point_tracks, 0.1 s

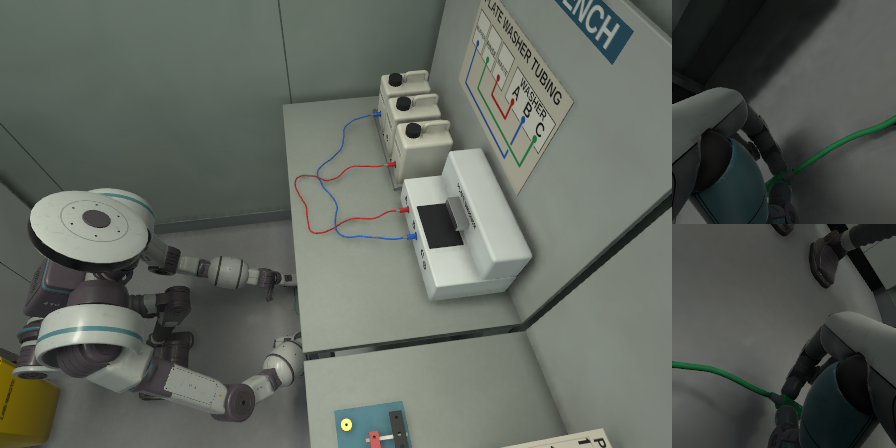R -229 573 1847, -1 29 96, -100 -1 -1, 0, tips 24 43 132, 27 72 135, 9 55 80. L -222 316 2045, -2 29 96, -98 20 -8, 0, tips 24 -43 132, 28 -72 135, 9 -54 81. Base. Camera 1894, -1 -56 -83
0: (283.9, 343.7, 1.732)
1: (288.9, 343.5, 1.847)
2: (284.7, 343.4, 1.847)
3: (0.024, 0.043, 0.132)
4: (0.027, 0.072, 0.135)
5: (0.009, 0.055, 0.080)
10: (290.7, 279.5, 1.930)
11: (290.9, 283.4, 2.044)
12: (294.6, 282.6, 2.046)
13: (0.024, -0.043, 0.132)
14: (0.028, -0.072, 0.135)
15: (0.009, -0.054, 0.081)
base: (0.000, 0.000, 0.000)

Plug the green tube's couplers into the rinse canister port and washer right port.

0: (281.6, 341.8, 1.695)
1: (288.0, 341.8, 1.809)
2: (283.8, 341.1, 1.811)
3: (0.025, 0.053, 0.128)
4: (0.029, 0.061, 0.129)
5: (0.009, 0.056, 0.078)
10: (290.1, 276.3, 1.904)
11: (290.3, 280.4, 2.018)
12: (294.1, 279.5, 2.020)
13: (0.025, -0.049, 0.130)
14: (0.028, -0.065, 0.131)
15: (0.009, -0.055, 0.079)
